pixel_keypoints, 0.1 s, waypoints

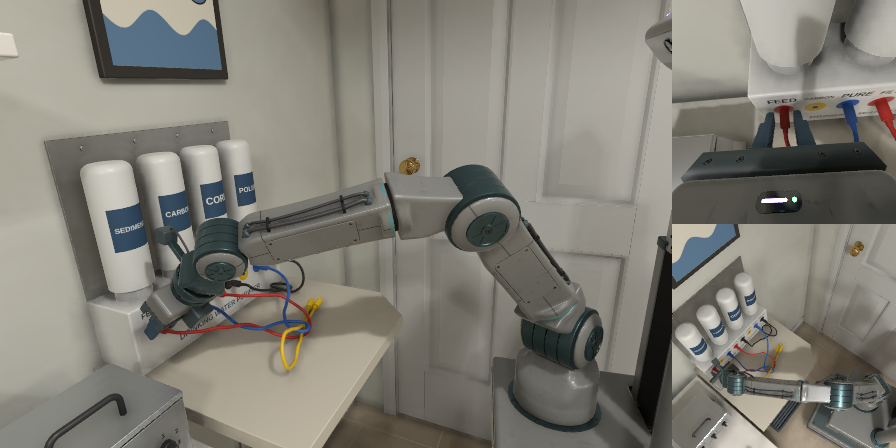R -290 169 677, -60 60 53, 47 -28 84, 26. Base. Camera 424, -6 -95 -29

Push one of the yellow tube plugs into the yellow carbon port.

R366576488326641496345625486 B501500500
